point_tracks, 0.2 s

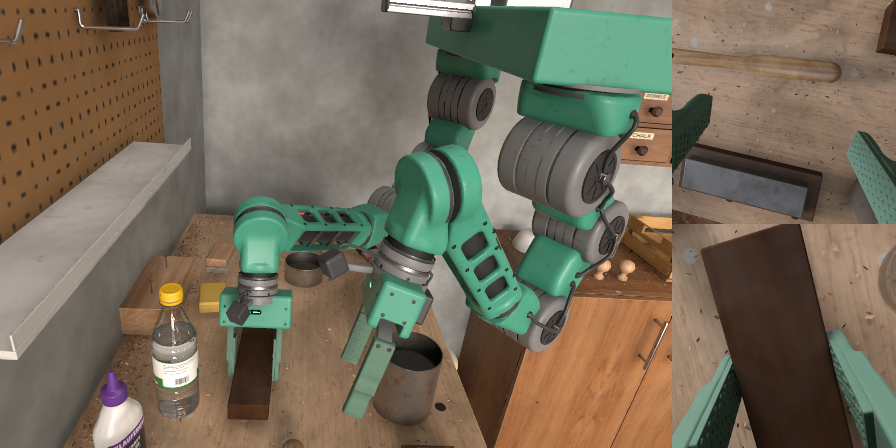R -134 246 768, -7 99 12, -100 -6 -8, 59. L 21 180 560, -36 91 20, 0 -22 98, 104. Base. Camera 591, 9 -90 -42
0: (256.0, 302.3, 0.754)
1: (277.0, 374.8, 0.771)
2: (227.8, 373.1, 0.765)
10: (391.9, 285.6, 0.536)
11: (351.0, 349.9, 0.621)
12: (355.2, 406.0, 0.500)
base: (0.000, 0.000, 0.000)

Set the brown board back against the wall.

0: (254.2, 280.2, 0.749)
1: (272.1, 353.5, 0.766)
2: (229.3, 351.9, 0.761)
10: (391.7, 285.5, 0.536)
11: (350.7, 349.8, 0.621)
12: (354.9, 406.0, 0.500)
